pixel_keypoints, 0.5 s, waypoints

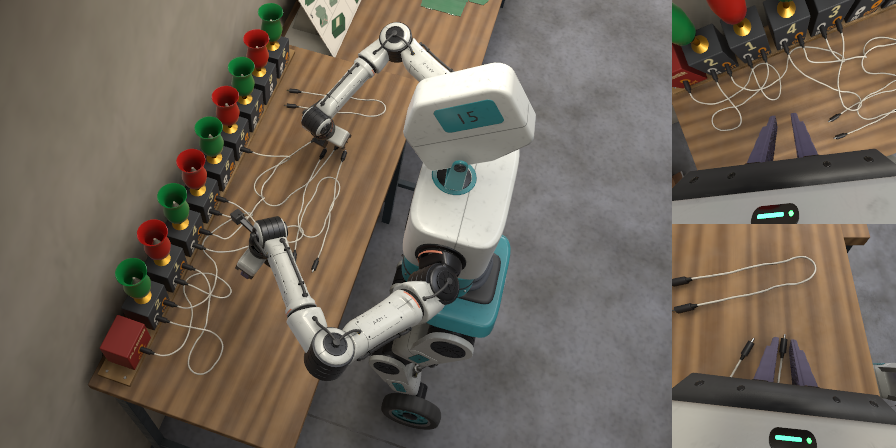R 6 -247 2185, 23 10 97, 85 47 -24, 21. L -211 108 1803, -27 35 90, 51 -73 44, 27. Base. Camera 1804, 3 -50 -87

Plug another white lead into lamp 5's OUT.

R491366505498377504504381506 L423541500 B500500500
